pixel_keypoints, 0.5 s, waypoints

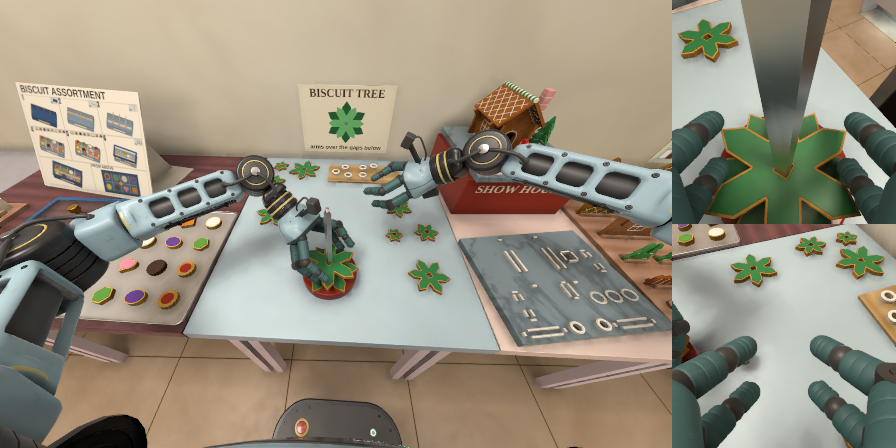R 95 -80 524, -73 18 66, 39 -68 62, 35, tips 19 -26 131, 19 25 131, -19 26 131, -19 -26 131. L -9 74 466, 65 74 19, -53 62 -58, 81, tips 19 48 131, 19 -48 131, -19 -48 131, -19 48 131. Base. Head 3 47. Camera 461, 0 -68 -73

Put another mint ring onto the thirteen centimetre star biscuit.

R590423500i500500500m500500500r500501499 L404417405434513420464467424t500499500i500500500m500500500r500500500 B500500500 E501500
